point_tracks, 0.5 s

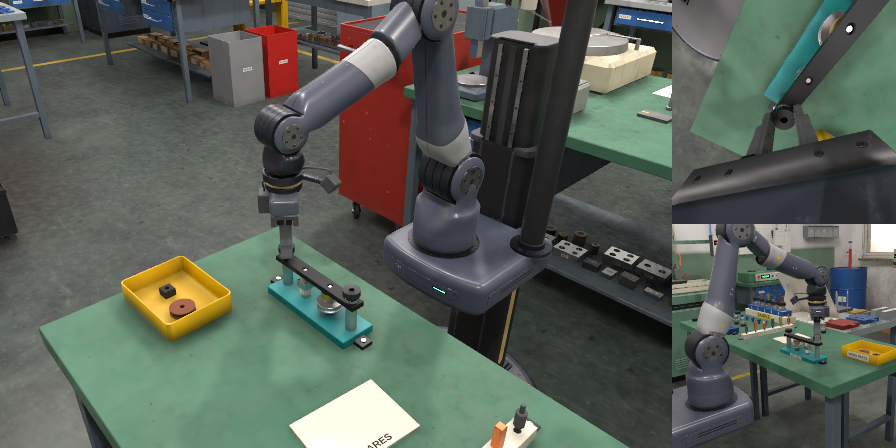R -89 40 1032, 0 86 51, 7 51 -86, 28. Base. Camera 1475, 1 -86 -51
0: (282.9, 185.9, 0.971)
1: (285.7, 238.0, 1.053)
2: (285.7, 252.5, 1.011)
base: (0.000, 0.000, 0.000)

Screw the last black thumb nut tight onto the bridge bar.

0: (282.9, 186.0, 0.972)
1: (290.2, 243.7, 1.037)
2: (280.2, 246.7, 1.028)
